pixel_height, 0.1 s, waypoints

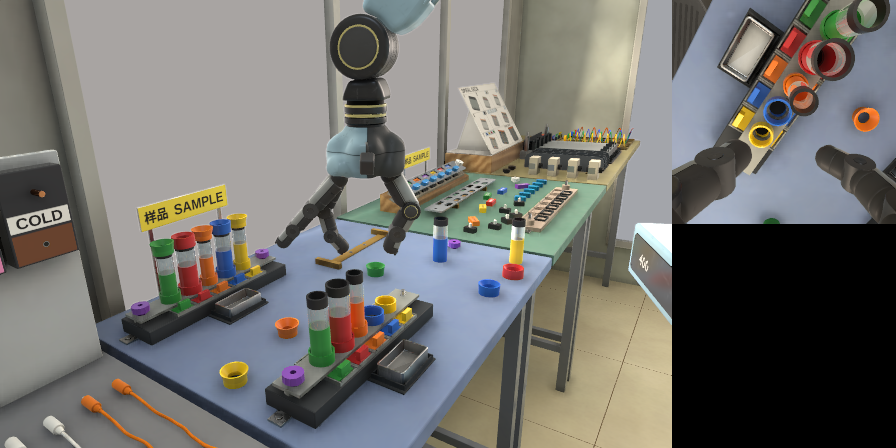R 36 251 688, -2 100 1, -100 -2 9, 52, tips 0 -39 176, 30 122 159, 0 36 178, -30 120 162. Base. Camera 426, -1 31 95, 100 4 0

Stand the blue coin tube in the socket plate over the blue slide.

R387223174499501499501t500500500i500502498m500501500r500506495 B499500500
